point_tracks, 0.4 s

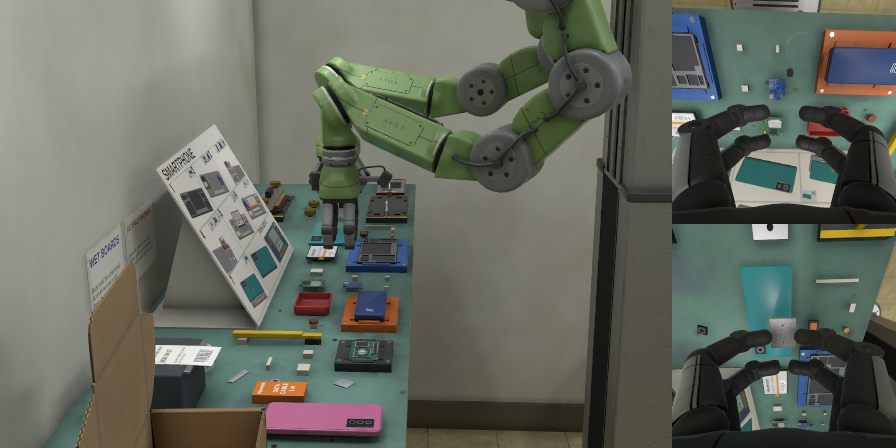R 8 -53 1953, 3 96 27, 100 0 -10, 21, tips 18 -19 130, 18 18 131, -18 12 128, -18 -12 128. L 9 40 1620, 2 96 28, -9 28 -96, 28, tips 18 22 130, 18 -22 131, -18 -22 131, -18 22 131. Base. Camera 564, -2 -96 -27
0: (337.3, 142.3, 1.921)
1: (329.1, 198.1, 1.955)
2: (348.4, 198.0, 1.951)
3: (0.018, -0.019, 0.130)
4: (0.018, 0.018, 0.131)
5: (-0.018, 0.012, 0.128)
6: (-0.018, -0.012, 0.128)
10: (338.8, 179.3, 1.587)
11: (339.1, 249.8, 1.597)
12: (341.4, 241.6, 1.643)
13: (0.018, 0.022, 0.130)
14: (0.018, -0.022, 0.131)
15: (-0.018, -0.022, 0.131)
16: (-0.018, 0.022, 0.131)
base: (0.000, 0.000, 0.000)

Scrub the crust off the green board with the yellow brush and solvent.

0: (337.3, 142.2, 1.921)
1: (332.6, 198.0, 1.954)
2: (344.9, 198.0, 1.951)
3: (0.018, -0.015, 0.129)
4: (0.018, 0.013, 0.128)
10: (338.8, 179.3, 1.586)
11: (339.2, 249.8, 1.596)
12: (341.5, 241.6, 1.642)
14: (0.018, -0.023, 0.131)
15: (-0.018, -0.023, 0.131)
16: (-0.018, 0.021, 0.131)
base: (-0.008, 0.118, 0.001)
